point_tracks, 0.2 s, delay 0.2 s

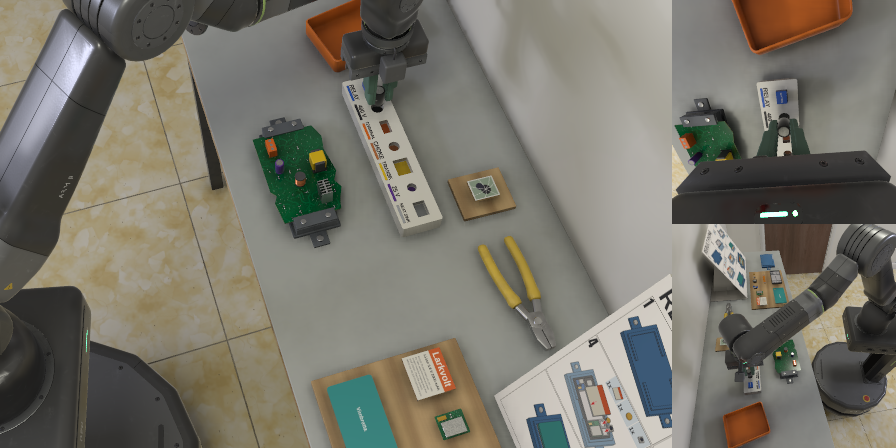R 63 -192 1297, -4 50 87, 95 -25 19, 16. Camera 1091, 3 -50 -87
0: (385.0, 36.2, 1.193)
1: (366.4, 94.7, 1.294)
2: (389.4, 89.2, 1.300)

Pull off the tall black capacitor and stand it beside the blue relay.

0: (385.7, 41.6, 1.202)
1: (371.5, 97.8, 1.304)
2: (384.2, 94.8, 1.308)
